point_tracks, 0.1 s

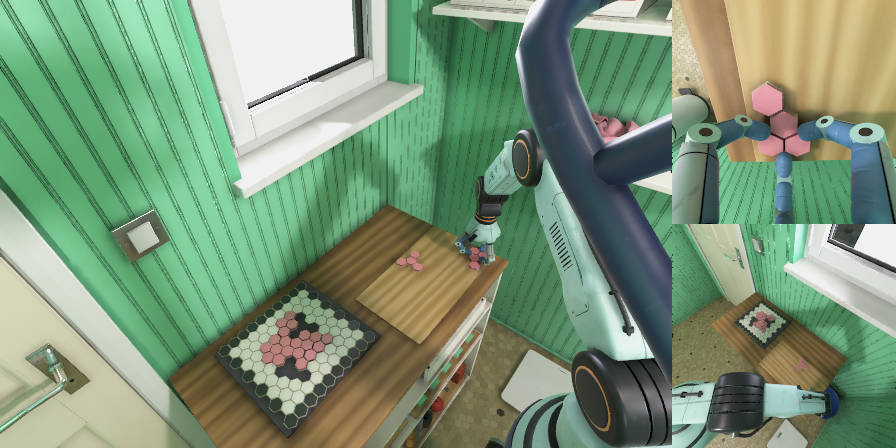R 440 98 1139, 10 76 65, -23 -61 76, 34, tips 0 -25 133, 22 13 133, -21 12 133. Base. Camera 872, -9 -75 -65
0: (482.8, 225.3, 1.062)
1: (481.0, 260.3, 1.119)
2: (472.0, 248.6, 1.160)
3: (0.000, -0.025, 0.133)
4: (0.022, 0.013, 0.133)
5: (-0.021, 0.012, 0.133)
base: (0.000, 0.000, 0.000)

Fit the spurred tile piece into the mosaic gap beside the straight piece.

0: (482.8, 225.3, 1.062)
1: (479.6, 258.6, 1.125)
2: (473.2, 250.2, 1.154)
3: (0.000, -0.023, 0.131)
4: (0.018, 0.010, 0.131)
5: (-0.016, 0.009, 0.130)
